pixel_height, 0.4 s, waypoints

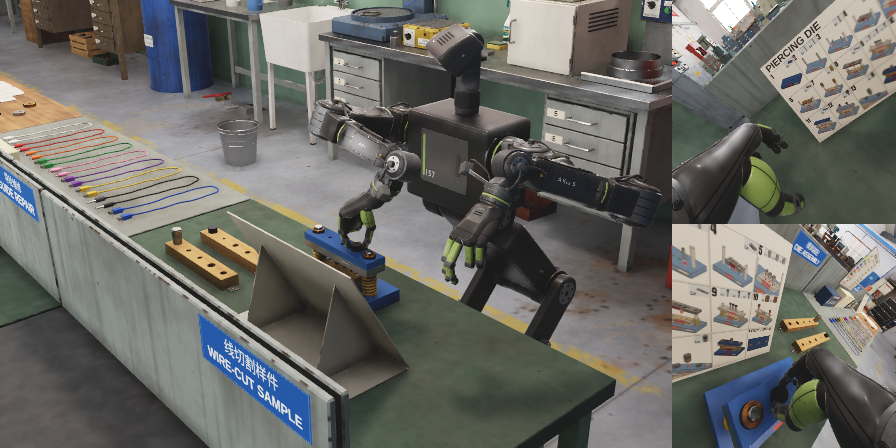R 24 794 1673, -1 100 0, -96 -1 29, 12, tips 14 27 124, 15 63 125, 7 45 63, -10 43 56, -22 41 51. L 238 730 1406, 0 100 0, 77 0 63, 68, tips 15 -5 124, 24 -88 126, 6 -89 125, -10 -40 66, -21 -39 59. Base. Camera 939, -1 41 91, 100 3 0

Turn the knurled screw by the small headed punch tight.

R355243146500437499507t500495500i500505500m500500500r500500500l501499501 L465269209500500500499t500501500i500499500m500500500r500500500l500500500 B500500500
